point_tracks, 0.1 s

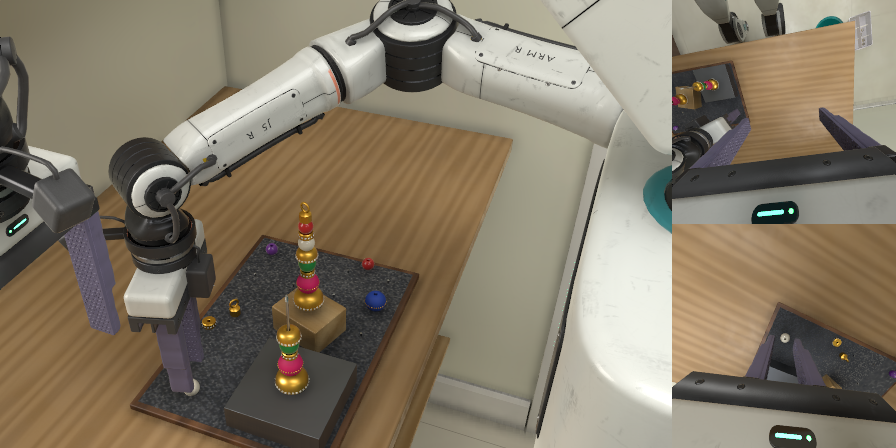R -172 164 841, 1 80 60, 9 -60 79, 35. L -219 116 554, 1 80 60, -39 56 -73, 128. Base. Camera 692, -1 -80 -60
0: (170.5, 287.9, 0.769)
1: (179.3, 384.3, 0.819)
2: (191.6, 348.1, 0.863)
10: (0.5, 253.9, 0.482)
11: (-28.8, 453.4, 0.500)
12: (105.8, 313.3, 0.608)
base: (0.000, 0.000, 0.000)

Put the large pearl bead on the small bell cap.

0: (171.7, 291.5, 0.773)
1: (180.1, 387.1, 0.824)
2: (192.4, 351.0, 0.867)
10: (0.6, 253.9, 0.482)
11: (-28.6, 453.4, 0.500)
12: (105.9, 313.3, 0.608)
